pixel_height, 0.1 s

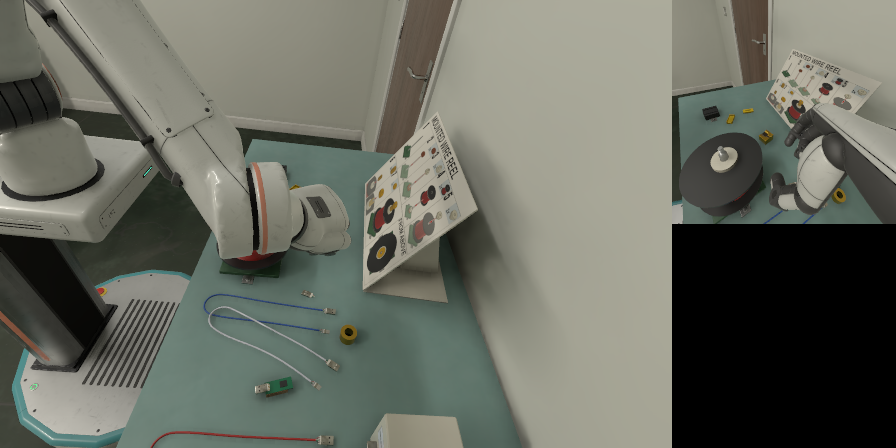R -36 413 429, -28 88 39, 80 -1 60, 35, tips 22 27 163, 22 106 164, 9 62 105, -14 57 94, -30 56 85. Base. Camera 574, 8 66 75, 99 -11 0

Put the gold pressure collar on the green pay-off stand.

R309255143499507499501t500500500i500500500m500500500r500500500l500500500 B500500500
